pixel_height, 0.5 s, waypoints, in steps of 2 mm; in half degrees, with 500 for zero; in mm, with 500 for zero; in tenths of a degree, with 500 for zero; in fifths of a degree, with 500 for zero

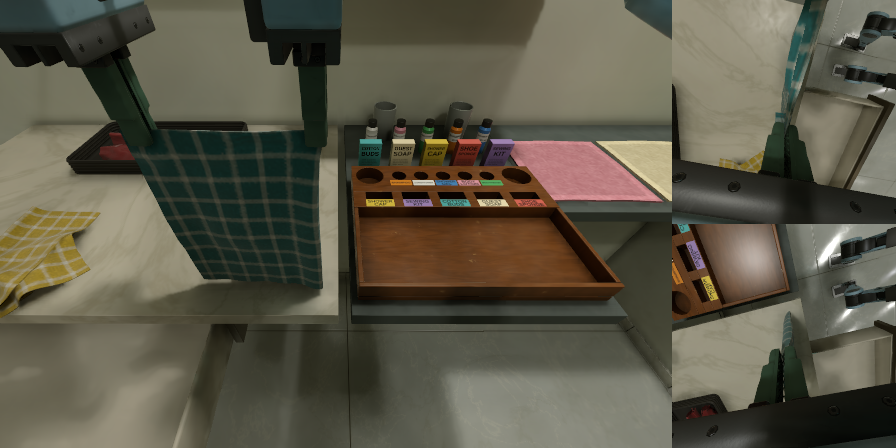R -19 133 263, 0 100 -1, -2 -1 -100, 4. L -194 136 268, 0 100 0, -2 0 -100, 3. Base. Head 0 45. Camera 1202, 0 71 71, 100 0 0

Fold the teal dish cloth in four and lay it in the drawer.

R316129534500498500501 L137130533500498500501 B500500500
